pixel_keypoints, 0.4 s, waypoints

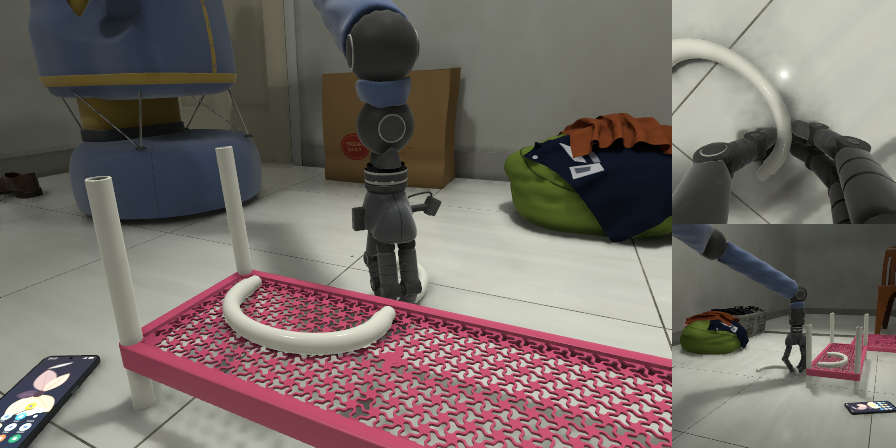R 79 117 649, 5 94 33, 26 31 -92, 17, tips 0 -21 177, 15 18 178, -15 19 179. Camera 340, -3 -95 -31

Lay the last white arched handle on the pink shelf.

R548498497546603486551612510t500524489i500482492m500482493
